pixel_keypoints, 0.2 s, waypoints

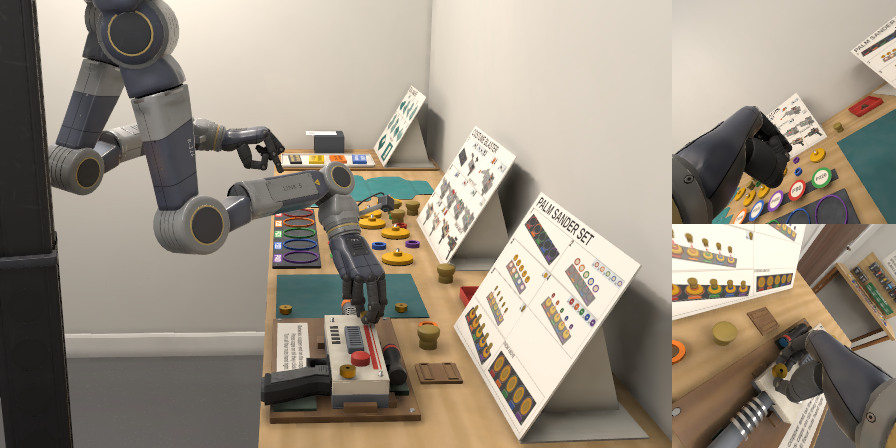R 52 156 1487, -1 96 28, 45 25 -86, 16, tips 14 32 124, 24 64 125, 6 62 124, -10 43 56, -22 42 51. L -128 -123 1886, 64 73 24, -77 62 14, 0, tips 21 -44 80, 17 -48 125, 6 -44 74, -10 -40 66, -22 -39 59. Base. Camera 614, 1 -96 -27

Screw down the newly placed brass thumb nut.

R531533502521625502539636501t500493500i500505500m500506500r500500501l501499501 L407354501439420501446412501t500500501i500500500m500500501r500500500l500500500 B500500500
